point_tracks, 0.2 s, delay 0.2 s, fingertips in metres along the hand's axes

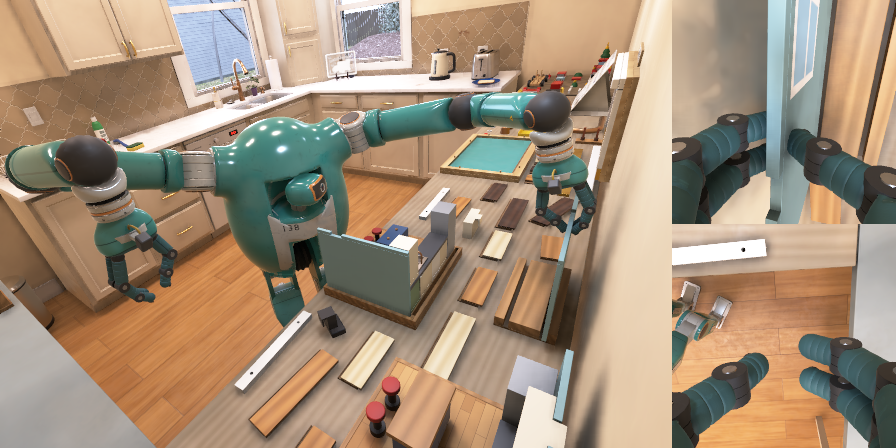R -321 110 614, 15 85 50, -58 48 -65, 18, tips 0 -18 146, 12 17 147, -12 17 146. L 469 2 700, 38 87 31, -72 7 69, 3, tips 0 9 145, 12 -11 146, -12 -10 146. Base. Camera 639, -13 -85 -51
0: (122.8, 227.5, 0.554)
1: (163.4, 278.6, 0.627)
2: (143.3, 291.6, 0.602)
3 thumb: (0.000, -0.018, 0.146)
4 index: (0.012, 0.017, 0.147)
5 middle: (-0.012, 0.017, 0.146)
10: (557.1, 169.1, 0.663)
11: (561.1, 224.3, 0.708)
12: (574.4, 223.6, 0.692)
13 thumb: (0.000, 0.009, 0.145)
14 index: (0.012, -0.011, 0.146)
15 middle: (-0.012, -0.010, 0.146)
base: (0.000, 0.000, 0.000)

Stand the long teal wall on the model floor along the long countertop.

0: (122.8, 227.7, 0.554)
1: (163.4, 278.7, 0.627)
2: (143.2, 291.8, 0.602)
10: (538.2, 160.7, 0.660)
11: (536.2, 215.6, 0.715)
12: (547.5, 215.9, 0.702)
13 thumb: (0.000, -0.011, 0.133)
14 index: (0.012, 0.004, 0.139)
15 middle: (-0.012, 0.007, 0.138)
